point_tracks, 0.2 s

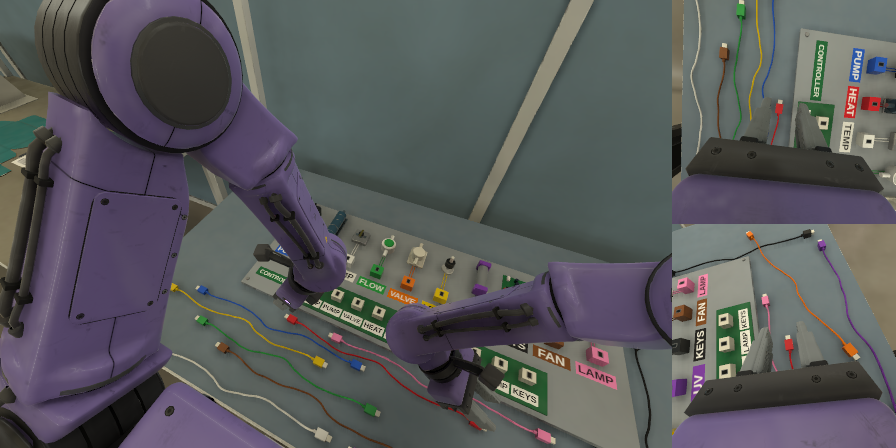R 261 320 518, 66 72 22, -50 63 -59, 36. L -104 152 639, -39 44 81, 50 -64 59, 36. Base. Camera 692, 0 -68 -73
0: (445.7, 365.3, 0.492)
1: (488.8, 392.5, 0.535)
2: (482.5, 424.8, 0.502)
10: (303.3, 277.3, 0.543)
11: (293.6, 284.2, 0.656)
12: (278.1, 304.5, 0.623)
base: (0.000, 0.000, 0.000)

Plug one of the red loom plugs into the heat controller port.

0: (430.2, 370.9, 0.534)
1: (479.7, 396.7, 0.563)
2: (473.0, 427.6, 0.530)
10: (305.1, 283.6, 0.555)
11: (294.4, 288.7, 0.668)
12: (279.3, 308.8, 0.635)
